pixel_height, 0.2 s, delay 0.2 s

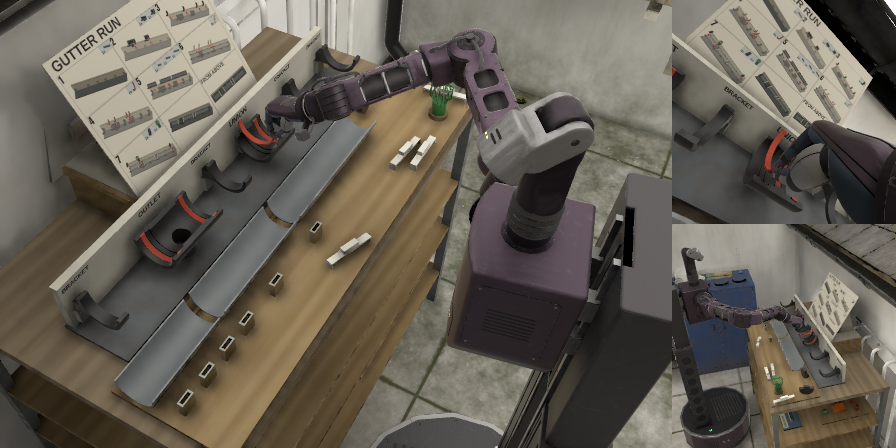R -109 986 1102, -22 97 12, -78 -25 57, 0, tips 12 35 104, 14 45 105, 6 38 53, -9 35 47, -18 35 43. Base. Camera 1116, 1 75 66, 100 -2 0

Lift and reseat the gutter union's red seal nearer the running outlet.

R274138117500501501500t503513495i502488495m500500500r500500500l500500500 B500500500
